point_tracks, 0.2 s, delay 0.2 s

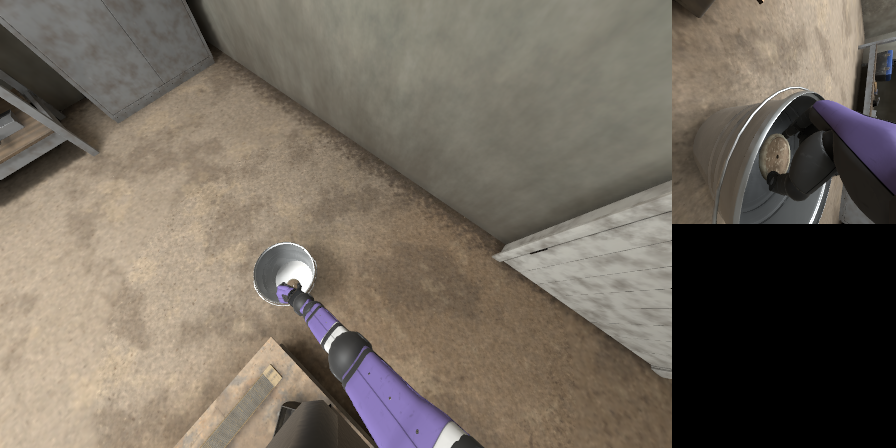R -195 284 1001, 9 -22 97, -94 30 16, 26, tips 12 17 122, 17 82 123, 7 32 72, -8 29 64, -17 31 56. Base. Camera 1080, 0 -36 -93
0: (282.7, 301.6, 0.884)
1: (296.0, 285.3, 0.997)
2: (286.7, 287.9, 1.004)
3: (0.012, 0.017, 0.122)
4: (0.017, 0.082, 0.123)
5: (0.007, 0.032, 0.072)
6: (-0.008, 0.029, 0.064)
7: (-0.017, 0.031, 0.056)
base: (0.000, 0.000, 0.000)

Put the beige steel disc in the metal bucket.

0: (282.6, 301.6, 0.884)
1: (302.9, 283.3, 0.991)
2: (279.9, 289.8, 1.009)
3: (0.015, -0.009, 0.122)
4: (0.023, 0.102, 0.119)
5: (0.006, 0.097, 0.123)
6: (-0.009, 0.030, 0.072)
7: (-0.018, 0.032, 0.068)
